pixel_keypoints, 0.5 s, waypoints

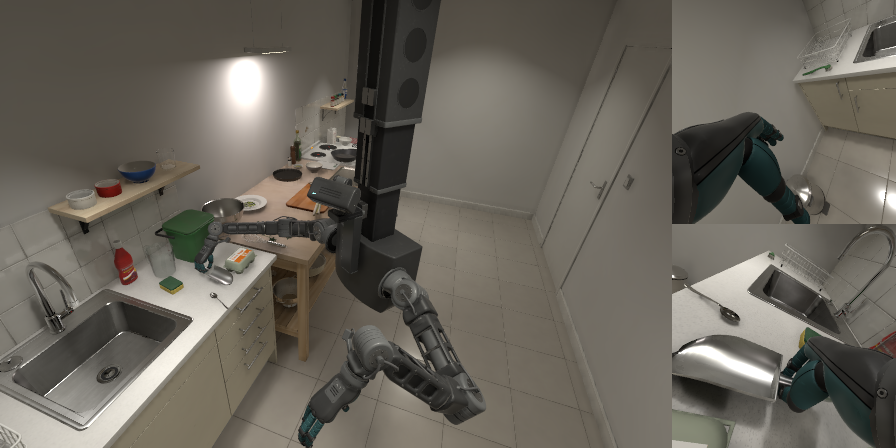R -640 240 1669, 0 88 47, -56 39 -73, 0, tips 15 46 120, 21 53 125, 3 45 123, -12 53 119. L -25 453 768, -4 87 50, 82 -25 51, 96, tips 15 12 123, 21 -106 124, 4 -106 125, -13 -107 122. Base. Camera 1088, 4 -87 -50

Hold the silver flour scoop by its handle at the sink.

R369539498378570489375573489t505527485i498477489m502493496r500500500 L490744500 B500500500
